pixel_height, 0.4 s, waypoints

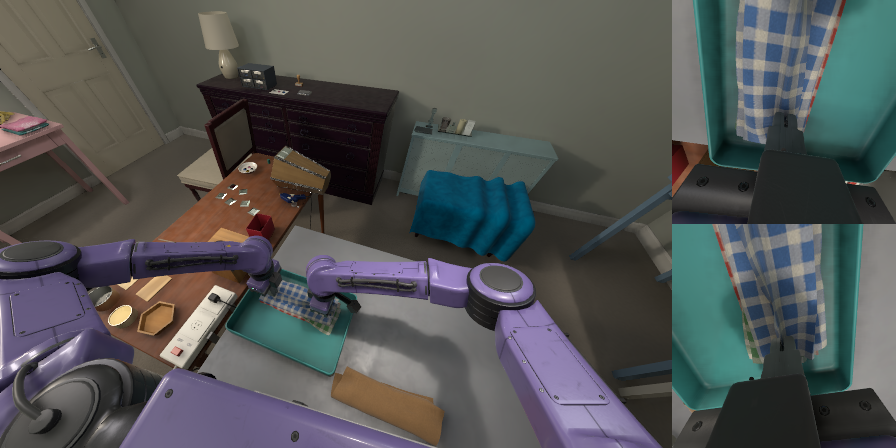R -29 680 259, 0 100 0, 35 0 94, 3. L -204 679 315, 0 100 -1, -35 -1 -94, 2. Base. Camera 729, 0 75 66, 100 0 0

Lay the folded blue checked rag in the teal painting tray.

R326308039500500500501 L272291039500500500501 B500500500
